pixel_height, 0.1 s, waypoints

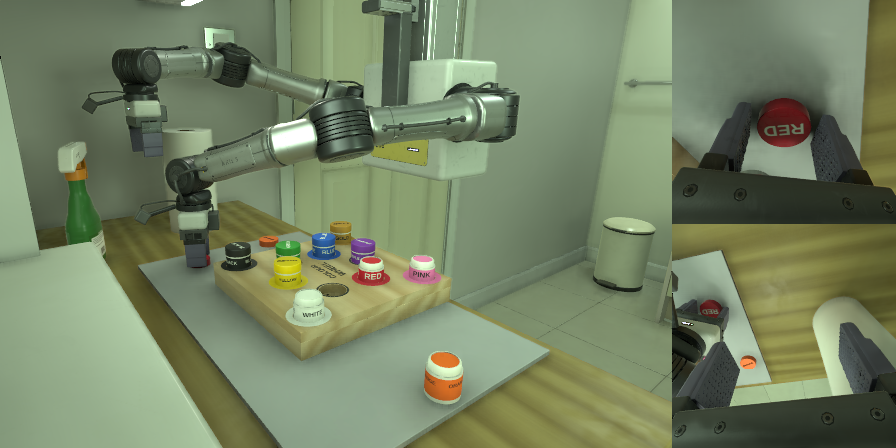R -422 129 992, 0 100 0, -59 0 81, 94. L -289 337 873, 0 100 0, -19 0 98, 57. Base. Camera 366, 0 29 96, 100 -1 0

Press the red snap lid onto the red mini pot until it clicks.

R146147239 L198257022500500500479 B500500500
